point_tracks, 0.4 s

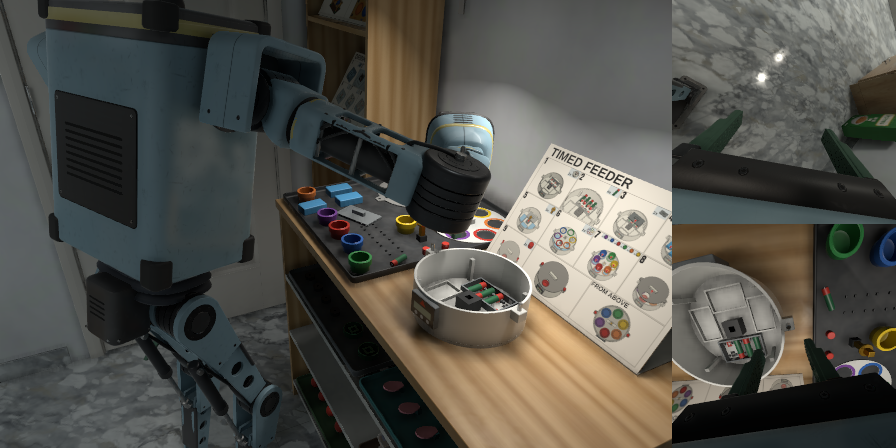R 231 5 1072, 0 89 46, -53 -39 76, 55. L -593 350 1471, -49 87 0, -87 -49 7, 110. Base. Camera 1454, -1 -88 -47
0: (450.4, 172.0, 1.016)
1: (457.3, 232.5, 1.043)
2: (432.7, 218.4, 1.100)
10: (149.7, 308.0, 1.470)
11: (110.5, 332.9, 1.475)
12: (148.5, 355.7, 1.466)
base: (0.000, 0.000, 0.000)

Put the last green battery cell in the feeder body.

0: (441.7, 170.2, 1.028)
1: (453.0, 228.8, 1.060)
2: (420.8, 217.9, 1.105)
10: (149.7, 308.1, 1.470)
11: (110.5, 333.0, 1.475)
12: (148.4, 355.7, 1.466)
